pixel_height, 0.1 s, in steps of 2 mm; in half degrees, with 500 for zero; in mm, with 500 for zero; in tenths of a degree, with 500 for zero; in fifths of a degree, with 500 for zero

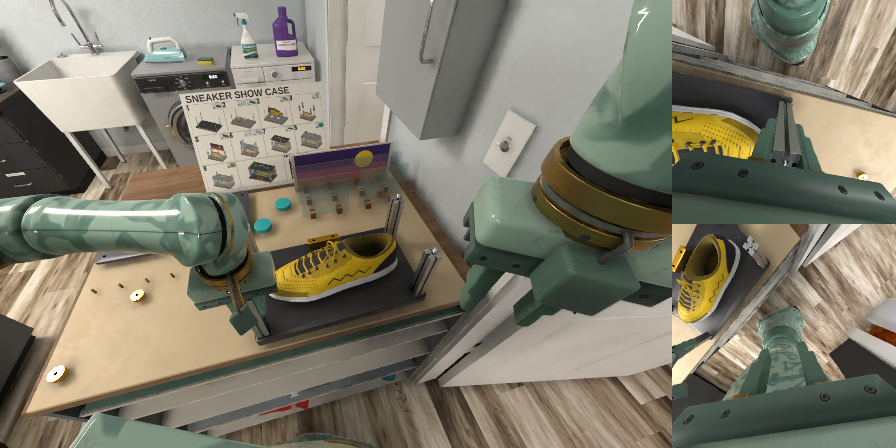R 152 227 110, 0 100 0, 95 0 -31, 38. L -145 422 193, 0 100 0, -96 0 -27, 24. Base. Head 9 47. Camera 1414, 0 73 68, 100 0 0

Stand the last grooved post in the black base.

R496302593 L252311490500500500476 B500500500
